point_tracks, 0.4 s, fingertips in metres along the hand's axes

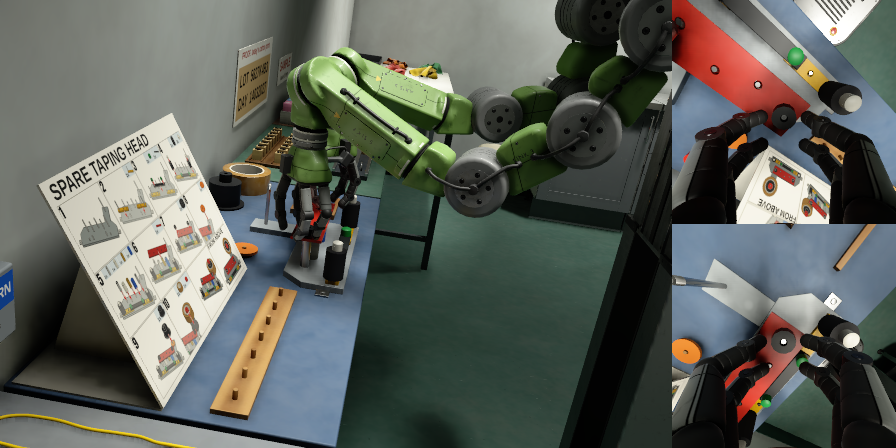R -19 -50 1352, -13 93 35, 86 -8 51, 36, tips 19 -26 147, 18 26 146, -18 26 146, -18 -26 147. L -64 6 1192, -12 93 35, 52 36 -77, 36, tips 18 26 147, 18 -26 146, -18 -26 147, -18 26 147. Base. Camera 525, 13 -93 -35
0: (333.0, 140.2, 1.310)
1: (313.2, 199.0, 1.338)
2: (337.6, 197.4, 1.367)
3 thumb: (0.019, -0.026, 0.147)
4 index: (0.018, 0.026, 0.146)
5 middle: (-0.018, 0.026, 0.146)
6 ring: (-0.018, -0.026, 0.147)
10: (306.2, 161.1, 1.150)
11: (306.5, 232.0, 1.171)
12: (291.4, 220.4, 1.214)
13 thumb: (0.018, 0.026, 0.147)
14 index: (0.018, -0.026, 0.146)
15 middle: (-0.018, -0.026, 0.147)
16 ring: (-0.018, 0.026, 0.147)
base: (0.000, 0.000, 0.000)

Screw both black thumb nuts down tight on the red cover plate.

0: (332.7, 141.3, 1.311)
1: (316.4, 199.8, 1.343)
2: (334.1, 198.6, 1.364)
3 thumb: (0.019, -0.016, 0.147)
4 index: (0.018, 0.018, 0.146)
5 middle: (-0.018, 0.018, 0.146)
6 ring: (-0.018, -0.018, 0.147)
10: (305.9, 162.0, 1.151)
11: (304.2, 231.4, 1.177)
12: (293.0, 222.6, 1.209)
13 thumb: (0.018, 0.017, 0.147)
14 index: (0.018, -0.018, 0.146)
15 middle: (-0.018, -0.018, 0.147)
16 ring: (-0.018, 0.017, 0.147)
